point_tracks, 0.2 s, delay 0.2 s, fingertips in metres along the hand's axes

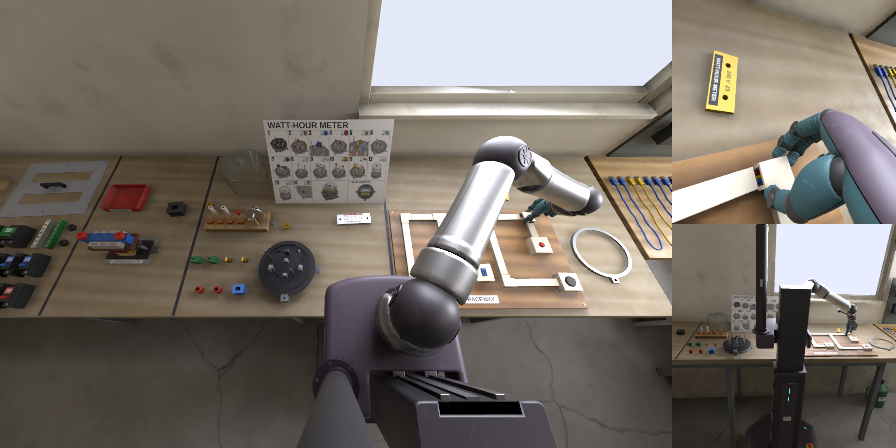R 698 -31 878, -11 52 85, 68 -58 44, 28, tips 16 25 124, 24 67 125, 6 68 125, -10 43 56, -22 42 51. Base. Head 0 63. Camera 1659, 0 -45 -89
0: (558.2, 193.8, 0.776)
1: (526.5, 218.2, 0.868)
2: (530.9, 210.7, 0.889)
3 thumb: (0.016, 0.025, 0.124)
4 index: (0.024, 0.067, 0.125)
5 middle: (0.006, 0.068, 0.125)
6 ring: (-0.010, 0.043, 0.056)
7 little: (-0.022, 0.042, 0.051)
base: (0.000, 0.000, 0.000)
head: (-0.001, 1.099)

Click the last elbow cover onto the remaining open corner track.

0: (553.9, 198.1, 0.779)
1: (524.8, 218.9, 0.880)
2: (528.5, 213.2, 0.891)
3 thumb: (0.017, 0.046, 0.118)
4 index: (0.022, 0.056, 0.122)
5 middle: (0.006, 0.058, 0.122)
head: (-0.001, 1.097)
